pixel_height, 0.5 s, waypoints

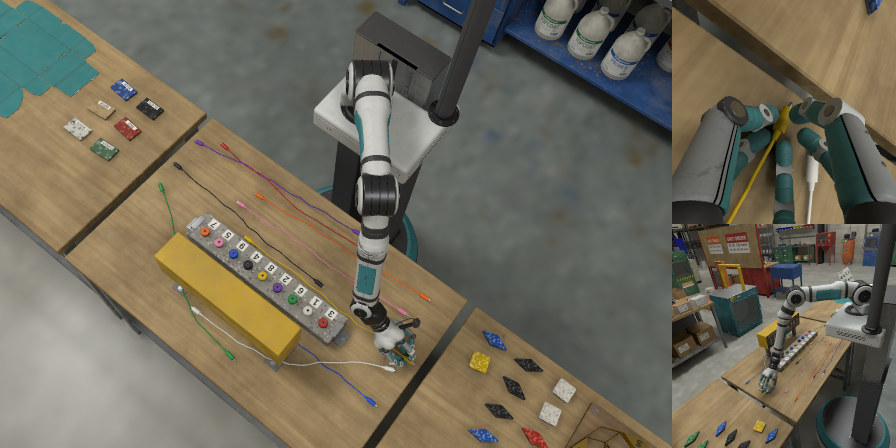R 319 1938 474, 55 72 -42, -75 21 -62, 28, tips 0 -22 147, 21 -7 146, 13 18 146, -13 18 146, -21 -7 146. Base. Camera 1965, 5 90 42, 100 -6 0

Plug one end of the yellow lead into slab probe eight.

R404355020500500500501t500500500i500500500m500500500r499500501l500500500 B500500500
